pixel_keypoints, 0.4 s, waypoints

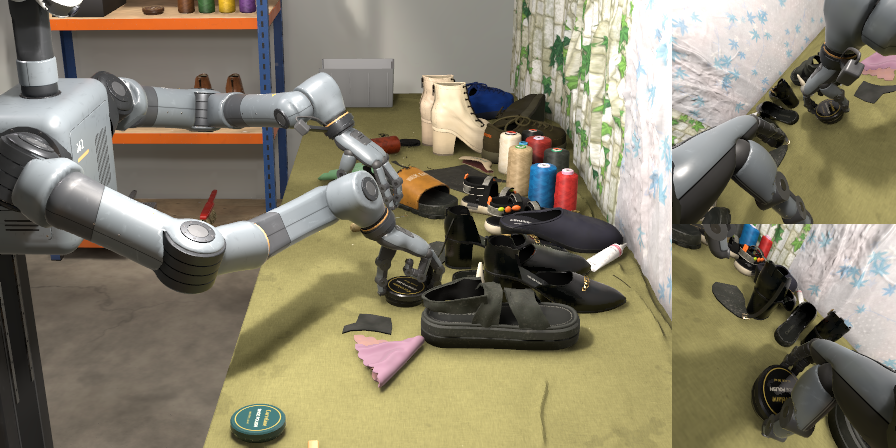R 128 113 1789, -1 92 38, 97 -8 21, 72, tips 17 3 124, 28 92 125, 6 91 125, -14 43 56. L 57 -51 1915, 1 93 37, -92 -14 37, 96, tips 17 13 122, 29 -106 123, 6 -107 125, -13 -40 66. Camera 1538, -2 -93 -37

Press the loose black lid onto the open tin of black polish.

R570502502547594502587588501t501519500i500491501m500491499r500499501 L528372500501454500555466500t500500500i500501500m500500500r500500500
